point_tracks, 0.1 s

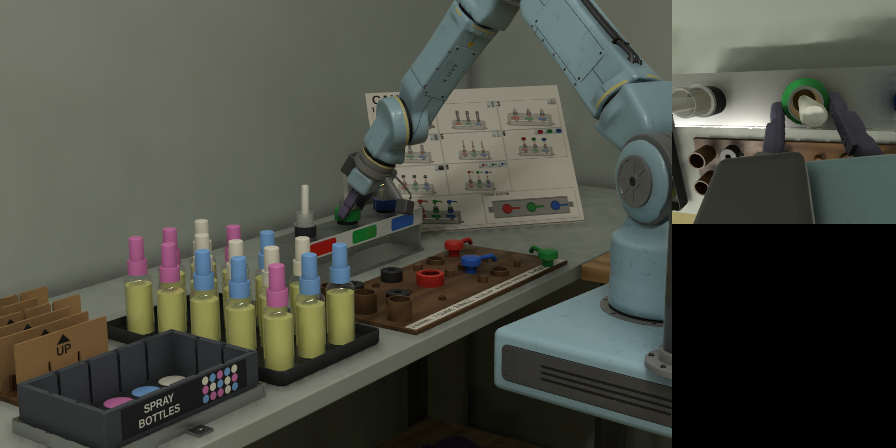R 17 -23 1921, -47 76 45, 48 -21 85, 44. Base. Camera 1298, -2 -97 -22
0: (379.3, 154.8, 1.867)
1: (336.2, 213.4, 1.894)
2: (353.6, 206.0, 1.948)
base: (0.000, 0.000, 0.000)

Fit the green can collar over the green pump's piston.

0: (379.2, 156.2, 1.868)
1: (336.9, 214.4, 1.897)
2: (352.7, 207.7, 1.946)
